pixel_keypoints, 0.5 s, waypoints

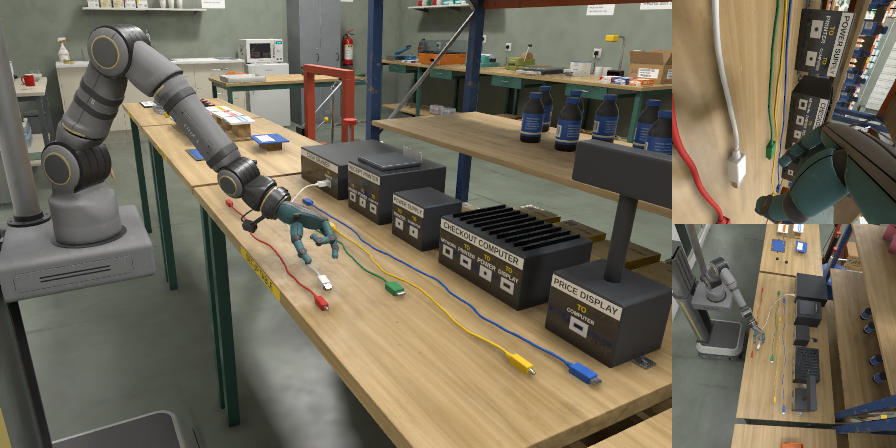R -28 57 954, 32 83 -46, 93 -17 34, 24, tips 12 14 105, 13 65 105, 6 37 62. Base. Camera 444, 0 -94 -35

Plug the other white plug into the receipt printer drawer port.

R466483509475566511493560508t500507500i500495500m500500500 B500500500
